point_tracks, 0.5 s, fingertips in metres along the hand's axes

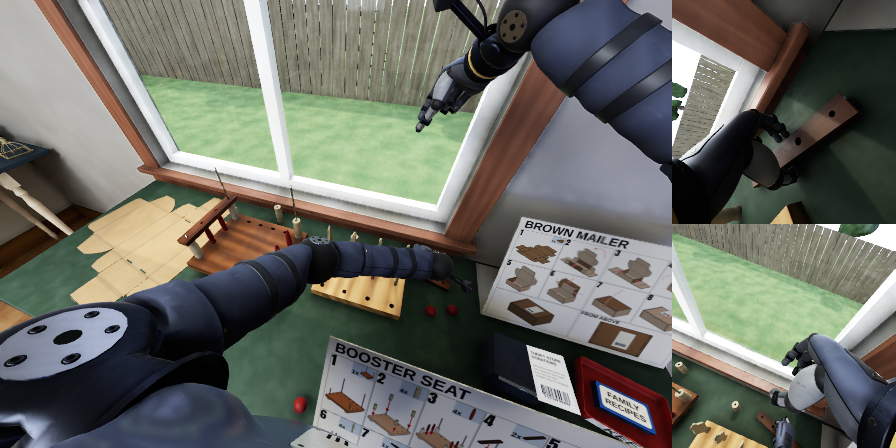R 180 -219 478, -35 54 76, 31 -70 64, 25, tips 15 19 124, 15 74 125, 6 43 74, -10 40 66, -22 39 60. L 270 153 779, -24 55 80, -52 63 -58, 47, tips 15 -16 124, 24 -78 125, 6 -78 125, -10 -40 66, -21 -39 60. Base. Head 24 46. Camera 680, 0 -70 -71
0: (466.5, 55.3, 0.387)
1: (420.2, 122.9, 0.464)
2: (421.7, 114.0, 0.493)
3 thumb: (0.015, 0.019, 0.124)
4 index: (0.015, 0.074, 0.125)
5 middle: (0.006, 0.043, 0.074)
6 ring: (-0.010, 0.040, 0.066)
7 little: (-0.022, 0.039, 0.060)
10: (434.7, 252.0, 0.683)
11: (410.9, 275.2, 0.760)
12: (417.1, 260.6, 0.799)
13 thumb: (0.015, -0.016, 0.124)
14 index: (0.024, -0.078, 0.125)
15 middle: (0.006, -0.078, 0.125)
16 ring: (-0.010, -0.040, 0.066)
17 little: (-0.021, -0.039, 0.060)
base: (0.000, 0.000, 0.000)
head: (0.426, 0.796)

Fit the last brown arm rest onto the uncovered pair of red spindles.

0: (466.5, 55.4, 0.387)
1: (420.3, 123.0, 0.464)
2: (421.7, 114.1, 0.493)
4 index: (0.015, 0.075, 0.125)
5 middle: (0.006, 0.044, 0.073)
7 little: (-0.021, 0.039, 0.059)
10: (434.7, 252.1, 0.683)
11: (411.6, 273.6, 0.764)
12: (416.4, 262.1, 0.795)
13 thumb: (0.015, -0.024, 0.124)
14 index: (0.023, -0.071, 0.125)
15 middle: (0.006, -0.069, 0.125)
16 ring: (-0.010, -0.040, 0.065)
17 little: (-0.021, -0.040, 0.059)
base: (0.000, 0.000, -0.001)
